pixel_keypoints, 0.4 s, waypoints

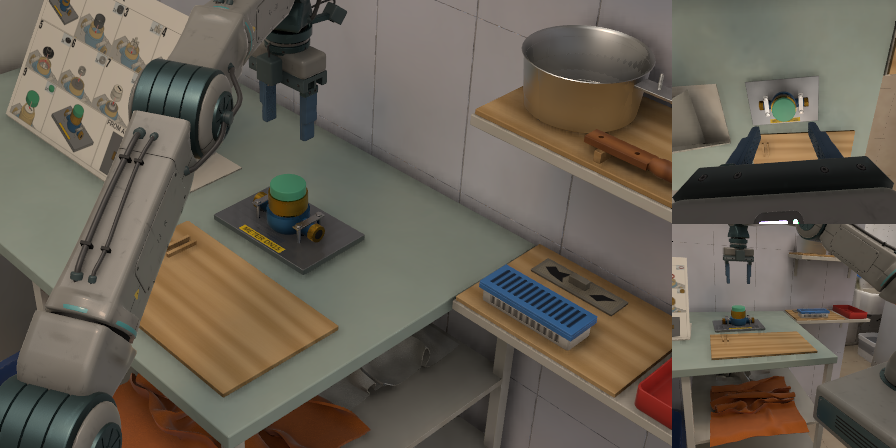R -69 -147 1611, -1 83 56, 71 40 -57, 68. Base. Camera 1786, 2 -82 -57

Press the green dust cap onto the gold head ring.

done
